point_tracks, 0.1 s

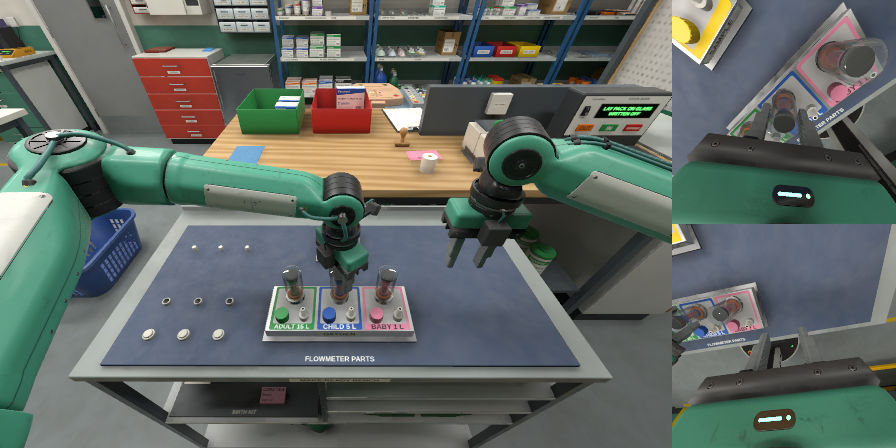R 232 64 478, -1 76 65, 100 1 0, 42. L 9 118 567, 0 75 66, 57 54 -62, 40. Base. Head 0 41. Camera 568, 0 -75 -66
0: (489.1, 204.9, 0.401)
1: (446.5, 258.4, 0.478)
2: (480.8, 258.8, 0.478)
10: (339.9, 238.3, 0.487)
11: (347.7, 287.9, 0.548)
12: (331.6, 269.2, 0.585)
base: (0.000, 0.000, 0.000)
head: (0.001, 0.717)

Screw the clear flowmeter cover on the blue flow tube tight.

0: (489.0, 205.0, 0.400)
1: (446.4, 258.5, 0.478)
2: (480.8, 258.9, 0.478)
10: (340.1, 238.2, 0.487)
11: (346.4, 287.2, 0.550)
12: (333.2, 269.8, 0.584)
